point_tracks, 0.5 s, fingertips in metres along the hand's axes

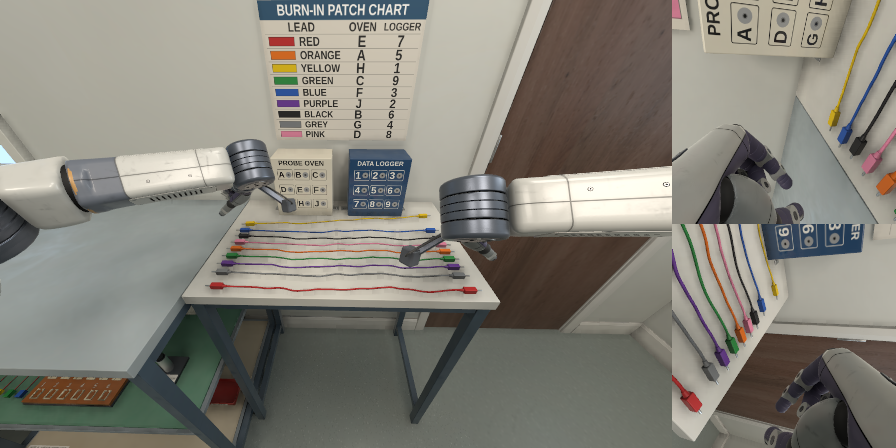R 290 49 436, 71 59 39, 1 -56 83, 7, tips 15 31 124, 16 62 125, 6 44 74, -10 40 67, -22 39 60. L -274 -40 564, -71 57 41, -2 56 -83, 7, tips 15 -31 124, 15 -61 125, 6 -44 75, -10 -40 66, -21 -39 59. Base. Head 0 34. Camera 412, 0 -83 -56
0: (453.2, 210.6, 0.389)
1: (488.1, 252.7, 0.425)
2: (480.6, 243.7, 0.447)
3 thumb: (0.015, 0.031, 0.124)
4 index: (0.016, 0.062, 0.125)
5 middle: (0.006, 0.044, 0.074)
6 ring: (-0.010, 0.040, 0.067)
7 little: (-0.022, 0.039, 0.060)
10: (252.7, 175.6, 0.515)
11: (223.8, 209.8, 0.553)
12: (228.3, 204.5, 0.575)
13 thumb: (0.015, -0.031, 0.124)
14 index: (0.015, -0.061, 0.125)
15 middle: (0.006, -0.044, 0.075)
16 ring: (-0.010, -0.040, 0.066)
17 little: (-0.021, -0.039, 0.059)
base: (0.000, 0.000, 0.000)
head: (0.001, 0.599)

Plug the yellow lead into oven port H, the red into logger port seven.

0: (451.8, 214.7, 0.394)
1: (486.3, 256.0, 0.429)
2: (479.0, 246.9, 0.452)
3 thumb: (0.015, 0.032, 0.125)
4 index: (0.015, 0.063, 0.126)
5 middle: (0.006, 0.043, 0.074)
7 little: (-0.021, 0.039, 0.060)
10: (253.9, 178.8, 0.519)
11: (225.1, 212.6, 0.557)
12: (229.5, 207.2, 0.579)
14 index: (0.015, -0.062, 0.125)
16 ring: (-0.010, -0.040, 0.067)
17 little: (-0.021, -0.039, 0.060)
head: (-0.001, 0.600)
